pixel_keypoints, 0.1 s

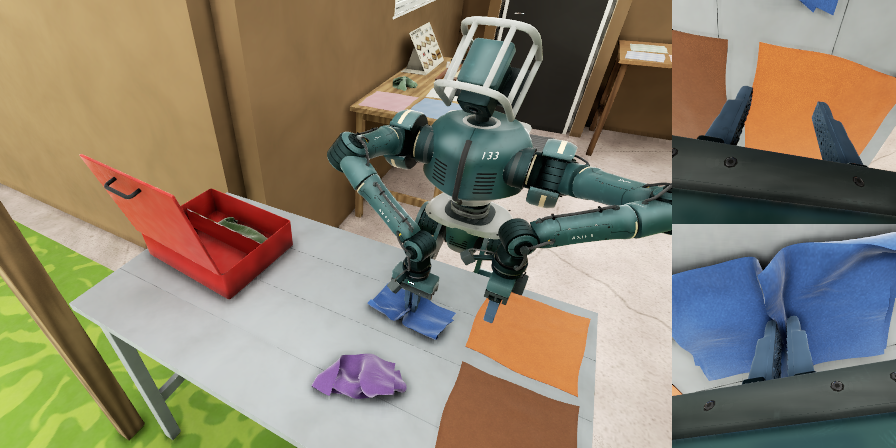R 203 220 1057, 2 80 60, -82 -32 46, 8. L 365 192 908, 1 79 61, 54 -52 66, 60. Base. Camera 833, -2 -80 -60

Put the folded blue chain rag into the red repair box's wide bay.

R578573501577623503570619499 L668566500 B500500500
